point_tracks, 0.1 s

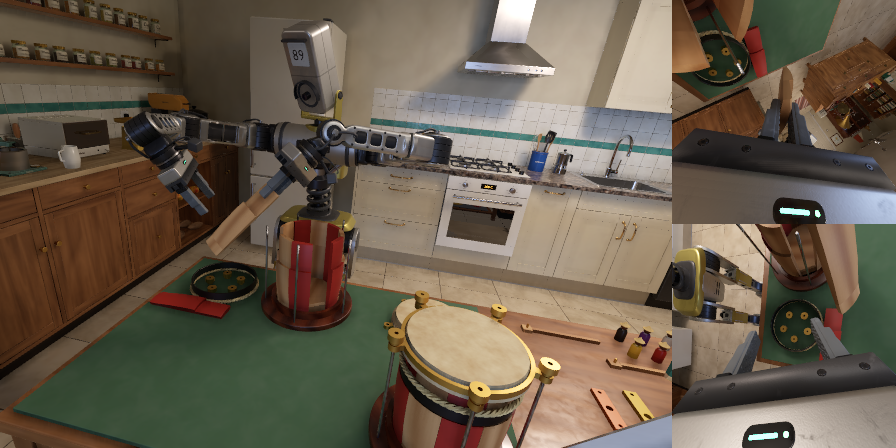R -327 -58 885, 44 72 54, 8 56 -82, 72. L -161 -70 832, -72 70 -2, -29 -32 -90, 12. Base. Camera 572, 8 -93 -36
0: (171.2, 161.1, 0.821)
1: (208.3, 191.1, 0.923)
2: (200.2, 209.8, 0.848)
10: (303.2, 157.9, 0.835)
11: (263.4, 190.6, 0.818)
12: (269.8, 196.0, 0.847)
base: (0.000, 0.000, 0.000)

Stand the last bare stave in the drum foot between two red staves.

0: (166.5, 175.0, 0.820)
1: (199.3, 207.5, 0.920)
2: (186.9, 226.9, 0.843)
10: (303.4, 159.1, 0.808)
11: (267.7, 198.0, 0.795)
12: (270.9, 200.3, 0.814)
